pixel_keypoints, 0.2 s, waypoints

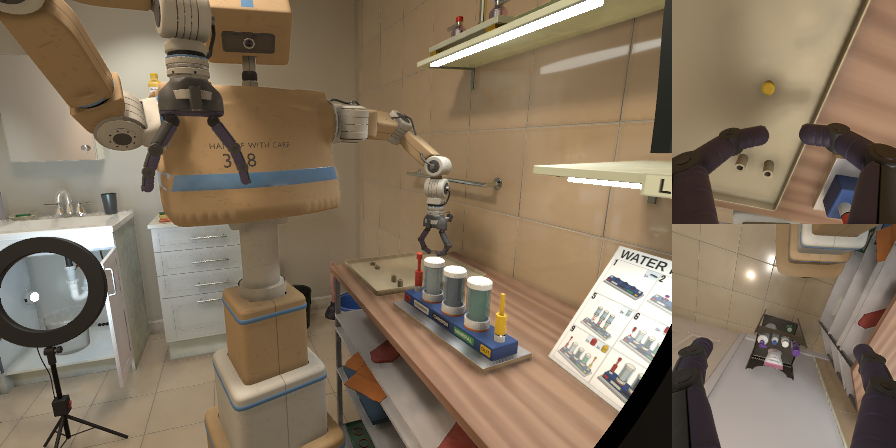R -216 -71 572, 2 98 22, 86 -13 50, 126, tips 0 -74 146, 0 74 147. L 341 109 1263, 2 98 22, 60 16 -78, 24, tips 0 21 130, 0 -20 130. Base. Camera 1286, -2 -98 -22

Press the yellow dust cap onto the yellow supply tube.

R355313500i500500500 L595508523598558526591555520t500500500i500499499 B500500500
